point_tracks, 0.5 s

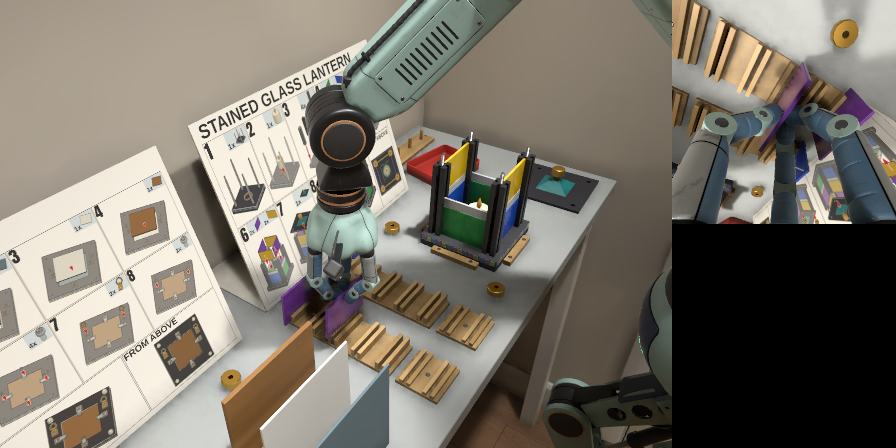R 11 93 789, 3 81 59, -80 -33 50, 0, tips 0 -10 146, 6 5 145, -5 4 146. Base. Camera 1396, -3 -81 -58
0: (340.9, 219.9, 0.719)
1: (348.9, 293.4, 0.784)
2: (336.9, 287.6, 0.794)
3: (0.000, -0.010, 0.146)
4: (0.006, 0.005, 0.145)
5: (-0.005, 0.004, 0.146)
base: (0.000, 0.000, 0.000)

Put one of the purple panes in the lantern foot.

0: (379.3, 163.6, 0.726)
1: (385.5, 239.2, 0.795)
2: (371.4, 237.6, 0.799)
3: (0.000, 0.003, 0.139)
4: (-0.008, -0.005, 0.134)
5: (0.009, -0.006, 0.135)
